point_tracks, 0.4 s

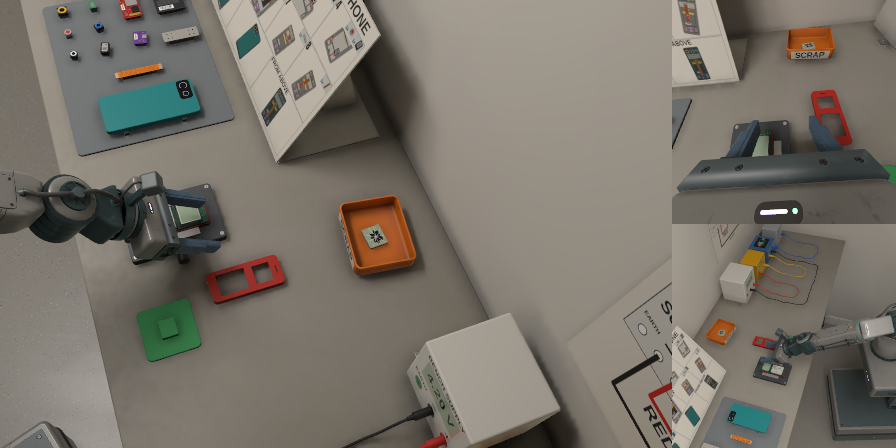R -201 0 1025, 66 8 75, 36 84 -41, 70. Base. Camera 975, 9 -47 -88
0: (132.2, 215.6, 0.935)
1: (194.2, 198.3, 1.043)
2: (210.6, 248.4, 1.006)
base: (0.000, 0.000, 0.000)

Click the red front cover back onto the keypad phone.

0: (165.3, 262.1, 0.928)
1: (225.6, 238.5, 1.034)
2: (243.3, 290.5, 0.997)
